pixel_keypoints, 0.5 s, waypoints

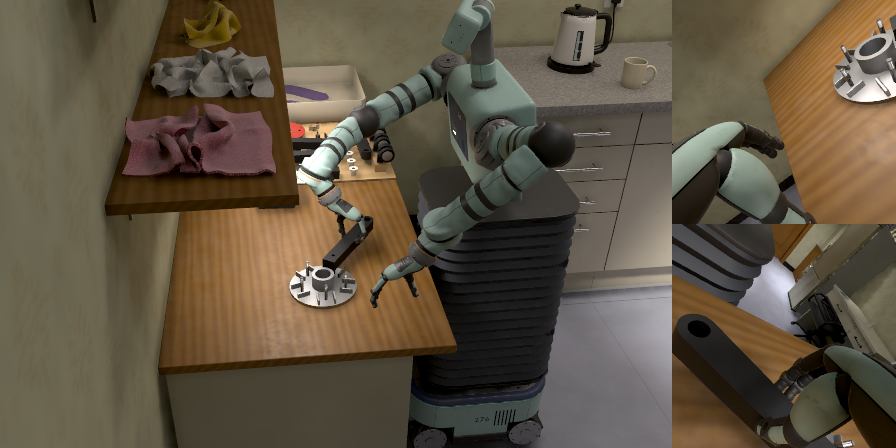R 41 33 1917, 3 84 55, 89 23 -40, 28, tips 13 18 105, 18 59 105, 3 59 104. L 133 166 1638, 0 84 54, 96 -15 23, 81, tips 13 10 103, 18 -89 104, 3 -89 105. Base. Camera 1123, 0 -84 -54

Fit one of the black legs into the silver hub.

R513460501509515499520520502t502523494i499485496m500493498 L560543500 B500500500
